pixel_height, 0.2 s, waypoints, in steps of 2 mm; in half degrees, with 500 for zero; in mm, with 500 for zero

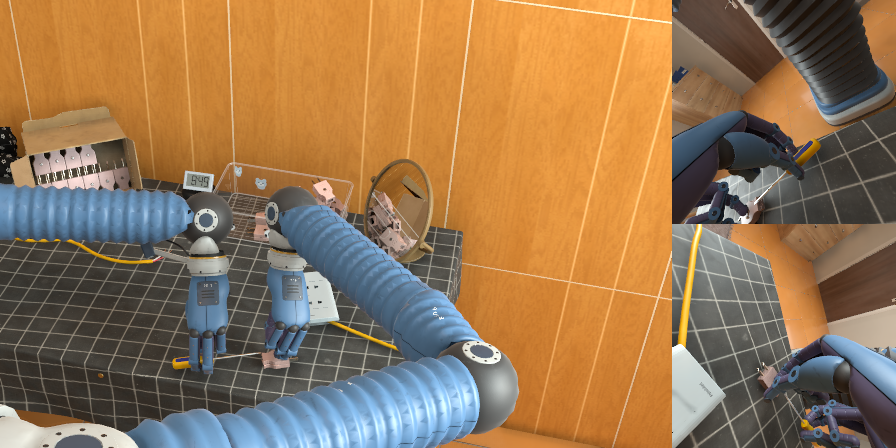R -58 1294 1252, -29 95 9, 26 17 -95, 1, tips 17 29 144, 15 57 142, 6 33 80, -9 31 71. L -177 1296 1219, 0 100 1, -11 -1 99, 11, tips 16 -28 144, 24 -55 143, 7 -52 142, -9 -36 58. Camera 1936, 2 64 77, 100 -3 0

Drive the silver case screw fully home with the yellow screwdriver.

R276342322500500500499t499498499i500499500m500501501r500500500 L202356320500500500490t504473497i496517492m499510495r500501500
